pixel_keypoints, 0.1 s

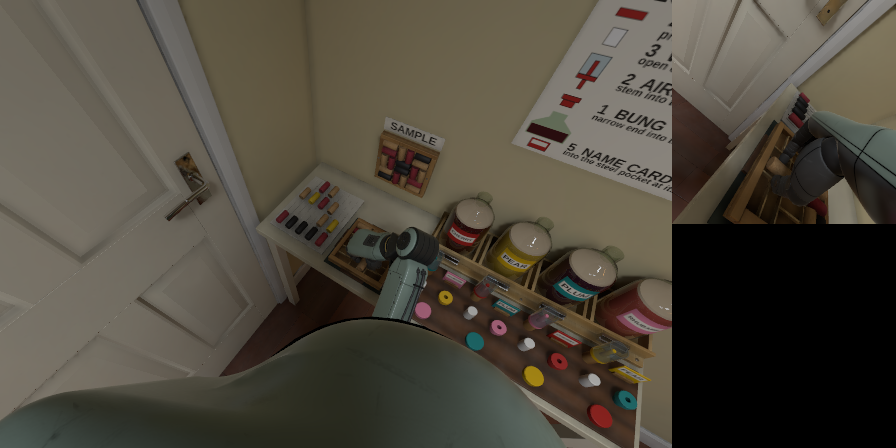R 82 112 854, 10 45 89, -83 -45 32, 10, tips 19 37 148, 21 77 151, 9 55 75, -13 50 68. Base. Head 21 55. Camera 802, 0 -57 -82

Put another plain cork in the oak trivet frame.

R526533502532561500521551503t501496500i500502499m500500500r500501500 B500500500
